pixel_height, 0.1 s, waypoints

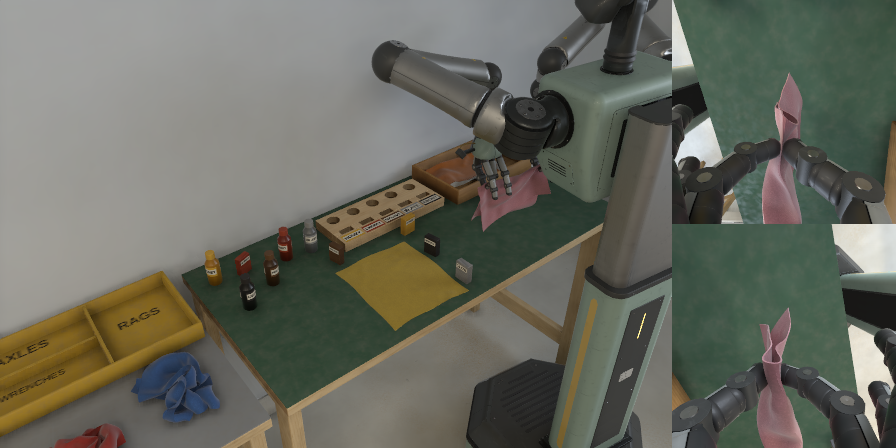R 554 893 1540, 6 99 -11, 39 -13 -91, 0, tips 0 -19 144, 23 77 145, 0 -1 144, -23 77 145. L 376 895 1470, 7 99 -10, -39 12 91, 0, tips 0 8 144, 23 -78 145, 0 -10 145, -23 -77 145. Base. Camera 1083, -3 57 82, 100 6 0

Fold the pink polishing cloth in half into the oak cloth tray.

R540166189500500500499t500506498i500501500m500493497r500500500 L484182188t500494498i500500500m500508497r500499500 B500499499
